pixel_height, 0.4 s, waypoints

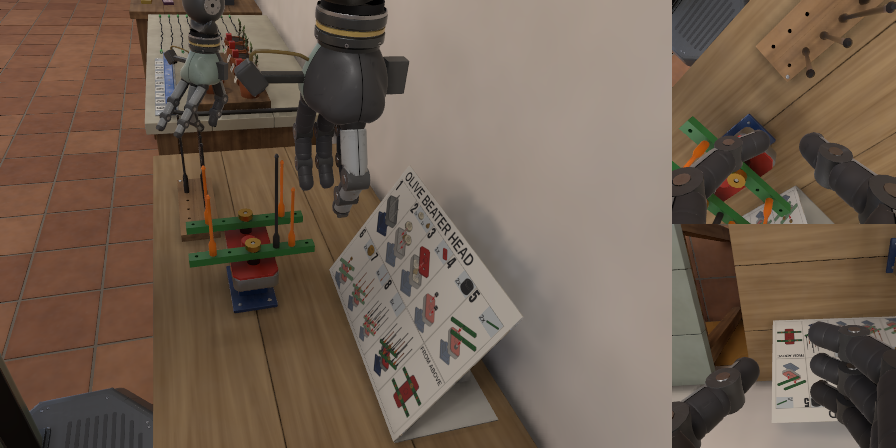R 19 268 432, -1 100 1, -30 -1 95, 34, tips 0 -26 145, 23 25 147, 0 26 147, -23 25 147. L -239 457 960, -4 100 -7, 49 8 87, 19, tips 0 20 145, 23 -102 129, 0 -17 147, -23 -102 129. Base. Camera 746, 4 59 81, 100 -8 0

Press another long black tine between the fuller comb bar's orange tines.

R334186478500500500501t500500500i500501500m500500500r500499500 L200140226500500500501t500499500i500500500m500500500r500500500 B500500500
